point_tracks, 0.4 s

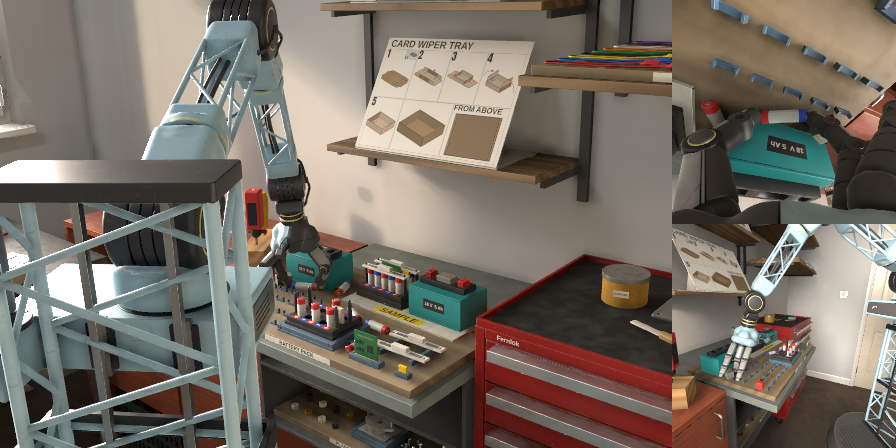R -82 143 1956, 12 86 49, -92 -8 38, 62, tips 0 -44 176, 30 124 157, 0 41 178, -30 124 158. Base. Camera 1633, -4 -95 -31
0: (295.1, 239.1, 1.898)
1: (317.2, 282.0, 1.941)
2: (287.5, 278.5, 1.972)
3: (0.000, -0.044, 0.176)
4: (0.030, 0.124, 0.157)
5: (0.000, 0.041, 0.178)
6: (-0.030, 0.124, 0.158)
base: (0.000, 0.000, 0.000)

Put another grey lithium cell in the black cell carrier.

0: (292.8, 231.9, 1.896)
1: (311.8, 274.6, 1.942)
2: (288.5, 271.8, 1.967)
3: (0.000, -0.023, 0.172)
4: (0.030, 0.111, 0.168)
5: (0.000, 0.012, 0.171)
6: (-0.030, 0.111, 0.168)
